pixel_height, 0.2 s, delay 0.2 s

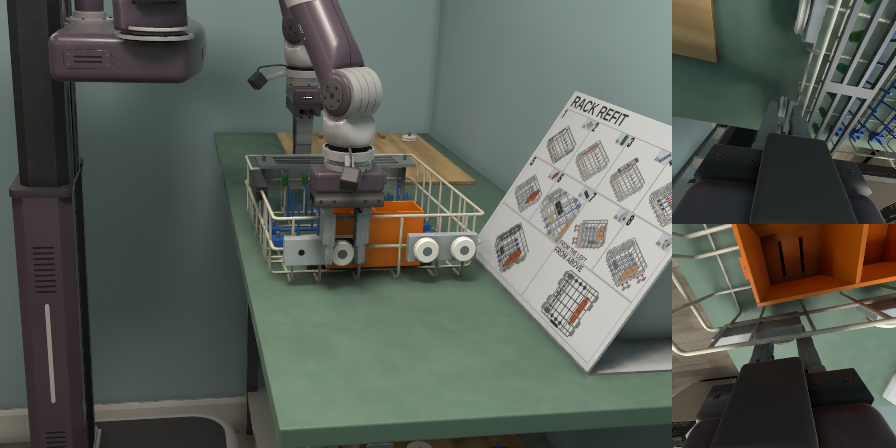R 27 401 1106, 0 100 1, 98 0 20, 34. L -48 356 1525, 1 100 1, 21 0 -98, 20. Base. Camera 459, 1 31 95, 100 -4 0

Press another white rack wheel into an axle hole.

R343253059500500500490 L301150102500500500500 B500500500
